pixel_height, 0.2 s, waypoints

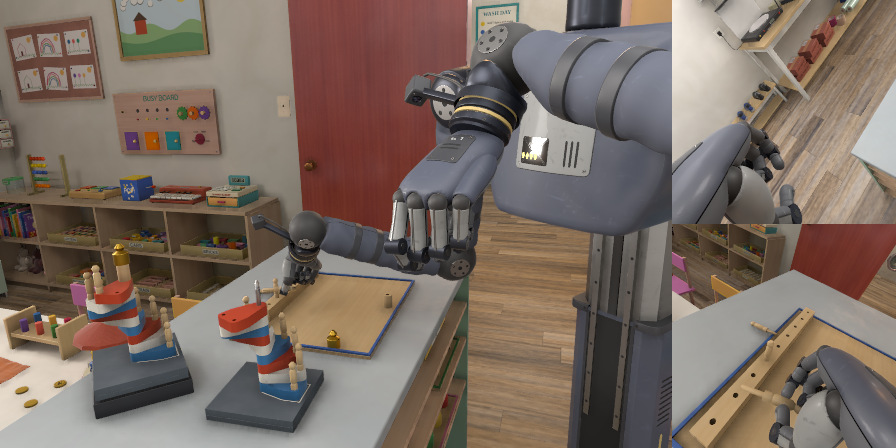R -137 454 1104, -36 93 5, 15 0 99, 1, tips 18 34 106, 18 56 108, 7 44 67, -10 42 60, -22 41 54. L 83 187 495, 0 100 0, 74 0 67, 9, tips 18 -30 106, 18 -64 107, 7 -44 74, -10 -40 66, -22 -39 59. Base. Camera 541, -1 26 96, 100 5 0

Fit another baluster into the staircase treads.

R283285101500486495499t500502499i500498499m500500500r500500500l500500500 L429269353500500500501t500500500i500500500m500500500r500500500l500499500 B500500500
